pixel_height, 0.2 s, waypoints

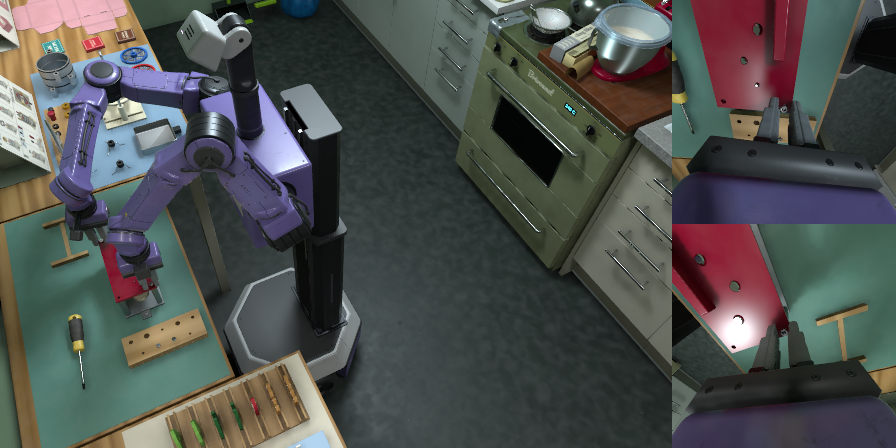R -617 1203 876, 0 100 1, -96 0 -27, 17. L -458 1203 743, 0 100 0, 93 0 37, 18. Base. Camera 1309, 1 79 61, 100 -1 0

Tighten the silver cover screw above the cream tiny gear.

R100238105499474500500 L149281106500473500500 B500500500
